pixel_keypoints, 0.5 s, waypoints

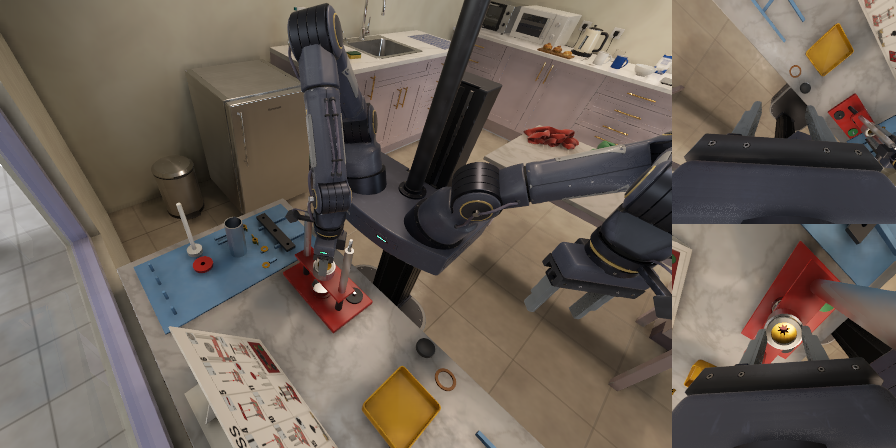R -30 102 788, -9 71 70, 13 -69 72, 50. L 353 132 483, -9 71 70, -99 -15 2, 63. Base. Camera 762, 9 -71 -70

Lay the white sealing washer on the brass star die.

R491510501485576495490538507 L771551500 B500500500
